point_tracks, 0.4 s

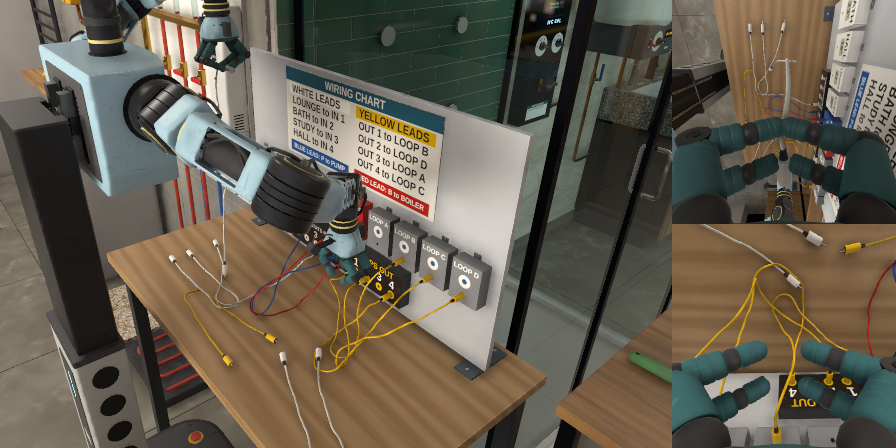R 18 121 1183, 2 86 51, -62 -39 68, 25, tips 19 -20 109, 19 21 109, -19 20 109, -19 -20 109. L -271 -362 1320, 2 89 46, 79 -30 54, 0, tips 19 4 108, 19 -7 108, -19 -11 107, -19 11 107. Base. Camera 884, 1 -87 -49
0: (342.8, 231.5, 1.122)
1: (350.0, 283.3, 1.168)
2: (337.0, 273.9, 1.198)
3: (0.019, -0.020, 0.109)
4: (0.019, 0.021, 0.109)
5: (-0.019, 0.020, 0.109)
6: (-0.019, -0.020, 0.109)
10: (217.0, 20.9, 1.265)
11: (226.6, 72.8, 1.325)
12: (219.2, 74.0, 1.315)
13: (0.019, 0.004, 0.108)
14: (0.019, -0.007, 0.108)
15: (-0.019, -0.011, 0.107)
16: (-0.019, 0.011, 0.107)
base: (0.000, 0.000, 0.000)

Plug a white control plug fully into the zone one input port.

0: (342.8, 231.6, 1.122)
1: (350.1, 283.4, 1.168)
2: (337.0, 273.9, 1.198)
10: (214.4, -5.6, 1.236)
11: (224.3, 48.6, 1.297)
12: (216.8, 49.7, 1.286)
13: (0.019, -0.007, 0.097)
14: (0.019, 0.011, 0.091)
15: (-0.019, 0.006, 0.092)
16: (-0.019, -0.006, 0.092)
